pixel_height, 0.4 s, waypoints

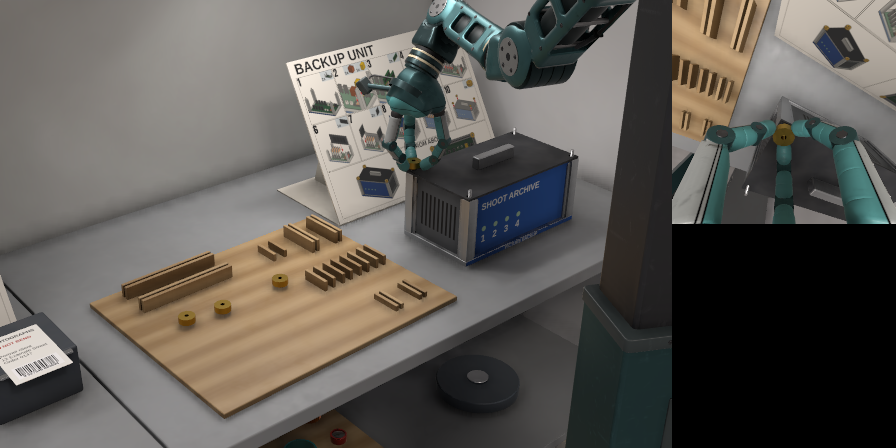R 127 672 1519, 0 100 0, 80 0 60, 22, tips 0 -20 151, 16 9 151, -16 9 151. Base. Camera 816, 0 46 89, 100 1 0

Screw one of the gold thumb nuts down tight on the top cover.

R413159144499578500484t500513494i483490490m517490490 B500500500
